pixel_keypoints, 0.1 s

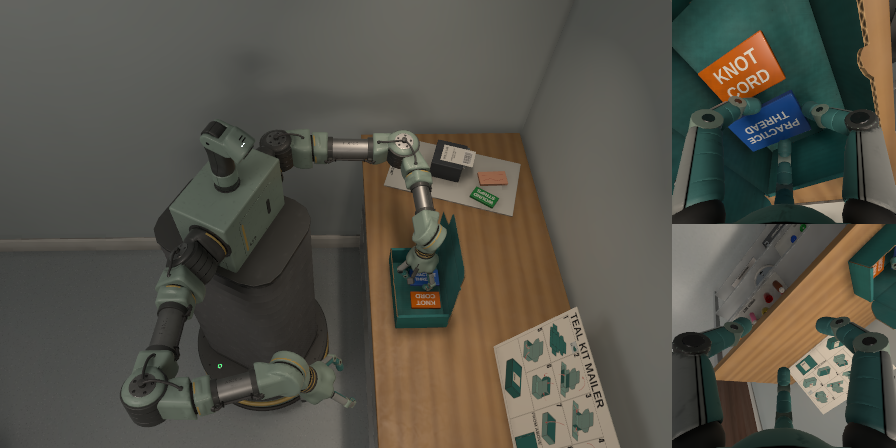R 1 400 1298, 44 38 81, 84 -50 -23, 81, tips 0 -49 146, 42 24 147, -42 24 147. L 255 163 1660, -1 56 83, -100 2 -2, 54, tips 0 31 145, 33 -19 146, -31 -17 146. Base. Camera 2356, 0 -57 -82

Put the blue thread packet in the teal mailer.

R476732500481756501518728499t500499500i500500500m500501499 L585552513571582512589581512t500499499i473504491m525503492 B500500500
